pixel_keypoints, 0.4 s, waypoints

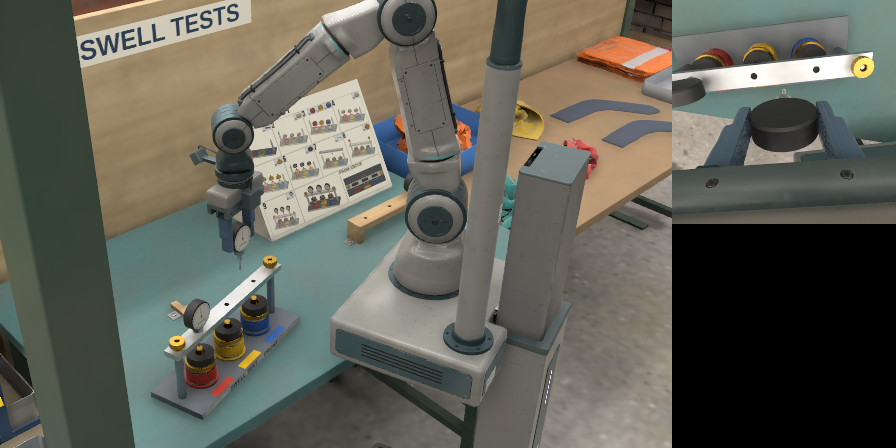R -183 25 1598, -1 85 53, 51 -45 73, 55. Base. Camera 1967, 2 -85 -53

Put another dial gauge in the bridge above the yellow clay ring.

R385477494378572496399547492 B500500500
